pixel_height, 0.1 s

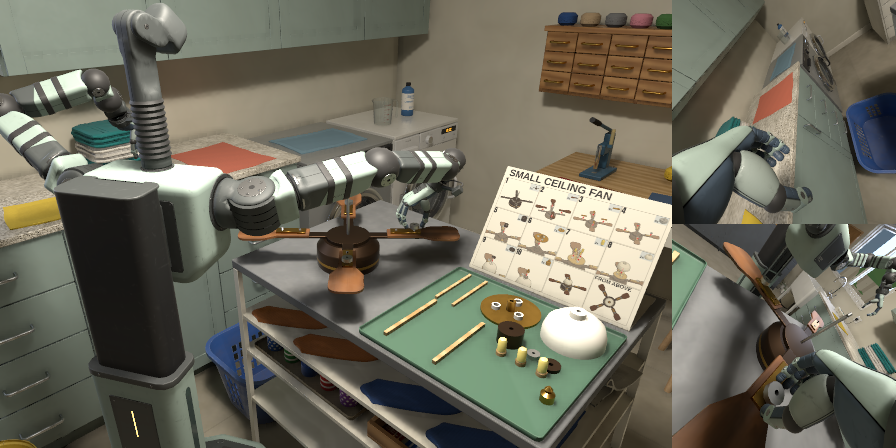R 210 591 1276, 1 100 0, -100 1 -4, 32, tips 13 17 104, 17 61 105, 3 63 105, -11 63 102. L -591 430 1465, 0 100 0, -12 0 -99, 48, tips 13 -9 104, 17 -70 106, 4 -70 105, -10 -71 103. Base. Camera 712, -1 42 91, 100 1 0

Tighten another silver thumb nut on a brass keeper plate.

R413223122500496501501t500499500i500501500m500500500r500500500 L140151282500500500501t500500500i501500499m500499501r500500500 B500500500
